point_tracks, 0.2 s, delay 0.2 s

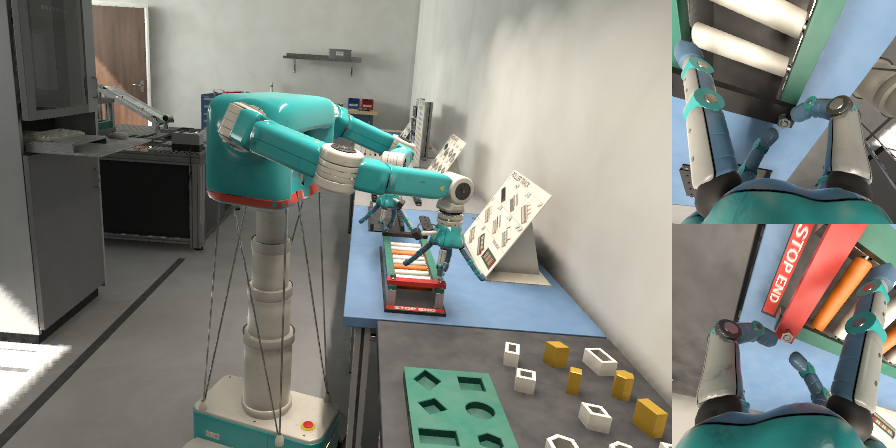R 261 121 1313, -7 96 27, 38 -22 90, 22, tips 0 -18 111, 93 0 111, 0 18 111, -94 0 111. L 163 17 1719, -6 96 27, -48 21 -85, 23, tips 0 19 112, 92 0 112, 0 -18 111, -93 0 111. Base. Camera 559, 6 -96 -27
0: (448.0, 225.5, 1.281)
1: (439.9, 275.3, 1.294)
2: (443.5, 270.1, 1.332)
3: (0.000, -0.018, 0.111)
4: (0.093, 0.000, 0.111)
5: (0.000, 0.018, 0.111)
6: (-0.094, 0.000, 0.111)
10: (389.5, 191.6, 1.686)
11: (383.4, 229.8, 1.700)
12: (388.7, 226.8, 1.737)
13: (0.000, 0.019, 0.112)
14: (0.092, 0.000, 0.112)
15: (0.000, -0.018, 0.111)
16: (-0.093, 0.000, 0.111)
base: (0.000, 0.000, 0.000)

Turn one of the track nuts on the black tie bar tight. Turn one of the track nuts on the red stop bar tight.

0: (445.6, 230.6, 1.286)
1: (438.4, 279.8, 1.303)
2: (441.5, 275.2, 1.335)
3: (0.000, -0.013, 0.111)
4: (0.095, 0.000, 0.109)
5: (0.000, 0.013, 0.111)
6: (-0.097, 0.000, 0.109)
10: (389.0, 193.8, 1.688)
11: (383.8, 231.5, 1.707)
12: (387.7, 229.3, 1.734)
13: (0.000, 0.013, 0.111)
14: (0.096, 0.000, 0.108)
15: (0.000, -0.013, 0.111)
16: (-0.096, 0.000, 0.108)
